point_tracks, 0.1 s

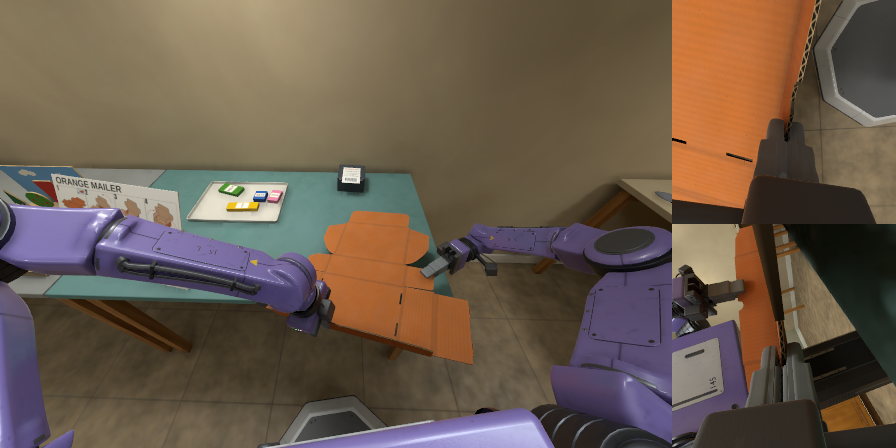R 254 141 628, -87 47 -16, 23 65 72, 6. L -28 224 517, 24 63 74, -29 77 -57, 3. Base. Camera 638, 0 -69 -72
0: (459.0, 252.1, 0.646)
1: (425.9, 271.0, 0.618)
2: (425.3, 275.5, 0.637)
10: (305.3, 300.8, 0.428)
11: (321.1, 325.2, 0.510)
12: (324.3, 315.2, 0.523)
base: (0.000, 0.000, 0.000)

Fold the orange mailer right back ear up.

0: (460.7, 248.4, 0.623)
1: (426.2, 272.7, 0.612)
2: (425.1, 273.6, 0.630)
10: (308.3, 302.9, 0.429)
11: (322.4, 326.0, 0.514)
12: (325.2, 317.0, 0.525)
